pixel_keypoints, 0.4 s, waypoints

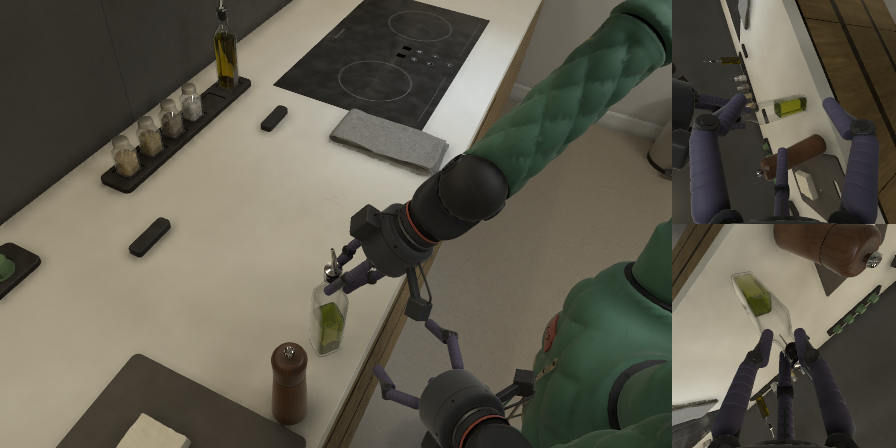R 5 80 738, -62 50 60, -45 40 -80, 29. L 105 182 698, -31 -28 91, 57 71 41, 92. Camera 777, 6 -68 -73

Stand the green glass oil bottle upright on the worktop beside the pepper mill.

R560523502514564516490603487 L624780500
